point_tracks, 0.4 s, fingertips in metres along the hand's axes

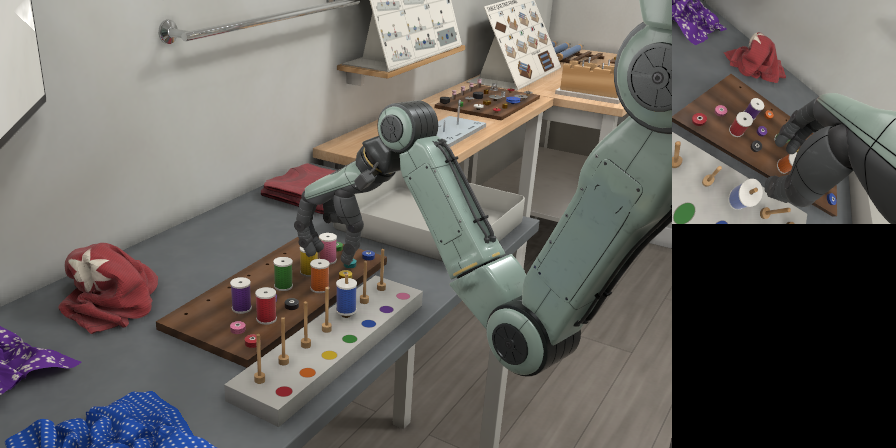R -10 41 1269, -1 91 42, -82 -25 51, 45, tips 20 23 149, 31 88 150, 8 88 150, -13 48 75. Base. Camera 701, 1 -91 -41
0: (329.8, 180.3, 1.219)
1: (345.5, 253.2, 1.252)
2: (313.2, 242.8, 1.285)
3 thumb: (0.020, 0.023, 0.149)
4 index: (0.031, 0.088, 0.150)
5 middle: (0.008, 0.088, 0.150)
6 ring: (-0.013, 0.048, 0.075)
base: (0.000, 0.000, 0.000)

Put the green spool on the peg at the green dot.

0: (295.1, 176.3, 1.284)
1: (310.7, 245.7, 1.317)
2: (281.1, 236.2, 1.350)
3 thumb: (0.020, 0.024, 0.149)
6 ring: (-0.014, 0.049, 0.079)
